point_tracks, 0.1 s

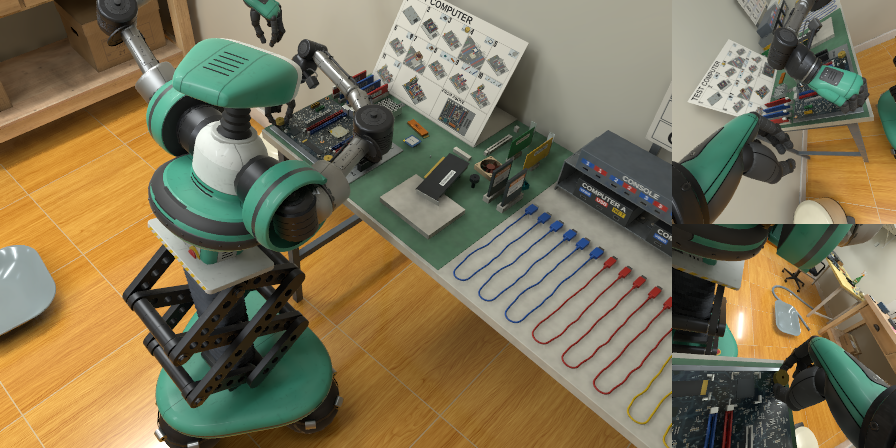R -156 -292 1727, 2 68 73, -98 15 -11, 7, tips 15 32 124, 16 64 125, 7 43 72, -10 41 63, -21 39 57. L -193 -524 1750, 2 67 74, -94 -24 24, 13, tips 15 -33 125, 24 -61 126, 7 -61 126, -10 -41 66, -21 -39 59. Base. Camera 1964, -1 -67 -74
0: (275.5, 82.9, 1.639)
1: (284.2, 118.4, 1.729)
2: (274.6, 119.7, 1.725)
3: (0.015, 0.032, 0.124)
4: (0.016, 0.064, 0.125)
5: (0.007, 0.043, 0.072)
6: (-0.010, 0.041, 0.063)
7: (-0.021, 0.039, 0.057)
10: (262.9, -0.8, 1.661)
11: (261.9, 37.8, 1.754)
12: (272.6, 39.8, 1.746)
13: (0.015, -0.033, 0.125)
14: (0.024, -0.061, 0.126)
15: (0.007, -0.061, 0.126)
16: (-0.010, -0.041, 0.066)
17: (-0.021, -0.039, 0.059)
base: (0.000, 0.000, 0.000)

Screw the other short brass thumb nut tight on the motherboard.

0: (276.5, 82.6, 1.637)
1: (283.7, 119.4, 1.723)
2: (277.1, 118.1, 1.728)
3: (0.017, 0.046, 0.119)
4: (0.018, 0.048, 0.120)
5: (0.007, 0.043, 0.069)
6: (-0.010, 0.041, 0.061)
7: (-0.021, 0.039, 0.056)
10: (263.1, -0.9, 1.660)
11: (262.0, 37.8, 1.753)
12: (272.9, 39.8, 1.745)
13: (0.015, -0.032, 0.125)
15: (0.007, -0.060, 0.126)
17: (-0.021, -0.040, 0.059)
